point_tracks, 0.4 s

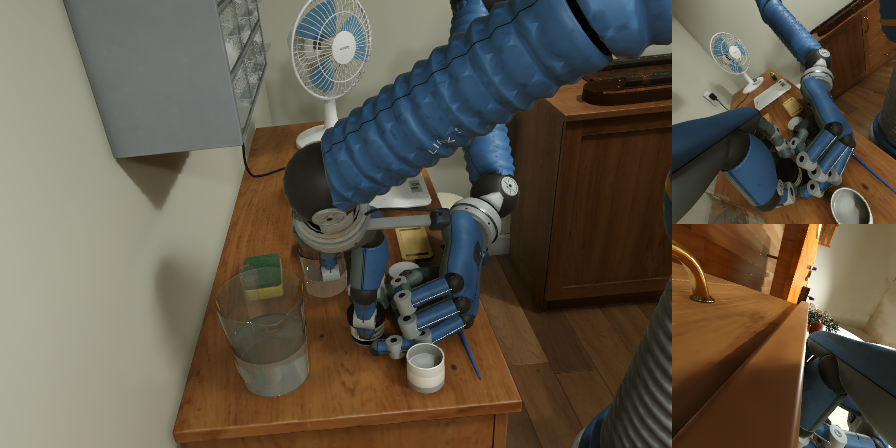R 63 155 848, -91 42 0, 22 47 -85, 37, tips 26 31 198, 27 119 200, 11 70 120, -19 65 106. L 44 122 824, 10 86 50, -3 51 -86, 48, tips 25 -37 198, 43 -110 200, 11 -111 199, -19 -69 90. Camera 578, -10 -86 -50
0: (447.4, 291.2, 0.848)
1: (371.1, 313.0, 0.872)
2: (381.7, 336.5, 0.823)
3: (0.026, 0.031, 0.198)
4: (0.027, 0.119, 0.200)
5: (0.011, 0.070, 0.120)
6: (-0.019, 0.065, 0.106)
10: (358.8, 236.9, 0.764)
11: (365.4, 320.4, 0.795)
12: (364.5, 291.3, 0.853)
13: (0.025, -0.037, 0.198)
14: (0.043, -0.110, 0.200)
15: (0.011, -0.111, 0.199)
16: (-0.019, -0.069, 0.090)

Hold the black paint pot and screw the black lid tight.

0: (447.4, 291.3, 0.848)
1: (371.2, 313.3, 0.872)
2: (381.5, 336.2, 0.824)
3: (0.026, 0.033, 0.198)
4: (0.027, 0.118, 0.200)
5: (0.011, 0.070, 0.119)
10: (358.5, 237.5, 0.764)
11: (365.2, 323.7, 0.790)
12: (364.3, 289.2, 0.859)
13: (0.025, -0.029, 0.198)
14: (0.043, -0.119, 0.200)
15: (0.011, -0.119, 0.199)
16: (-0.019, -0.068, 0.094)
